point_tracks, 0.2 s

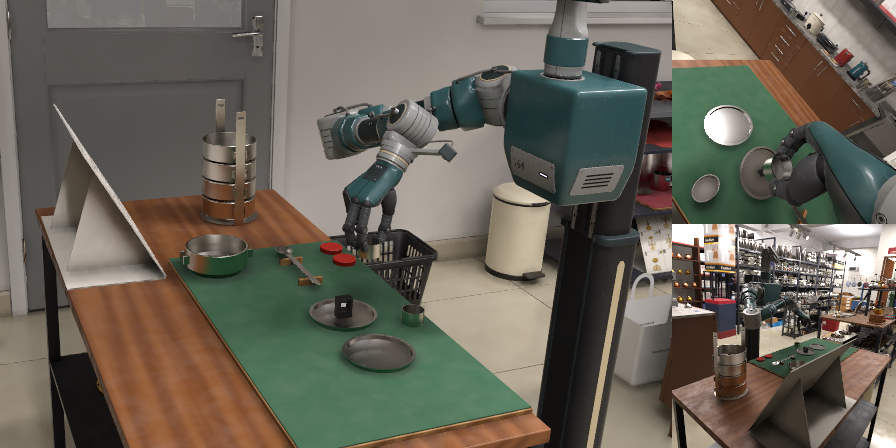R 62 29 1606, -6 94 34, -71 20 -67, 35, tips 15 22 124, 24 72 125, 6 73 125, -10 43 56, -22 42 51. Base. Camera 737, 5 -94 -34
0: (374.7, 174.8, 1.565)
1: (380.4, 236.2, 1.625)
2: (359.0, 242.8, 1.587)
3: (0.015, 0.022, 0.124)
4: (0.024, 0.072, 0.125)
5: (0.006, 0.073, 0.125)
6: (-0.010, 0.043, 0.056)
7: (-0.022, 0.042, 0.051)
base: (0.000, 0.000, 0.000)

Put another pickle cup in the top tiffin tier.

0: (355.1, 157.6, 1.596)
1: (358.6, 219.4, 1.649)
2: (342.4, 223.5, 1.623)
3: (0.016, 0.034, 0.122)
4: (0.023, 0.066, 0.124)
5: (0.006, 0.066, 0.124)
7: (-0.021, 0.041, 0.051)
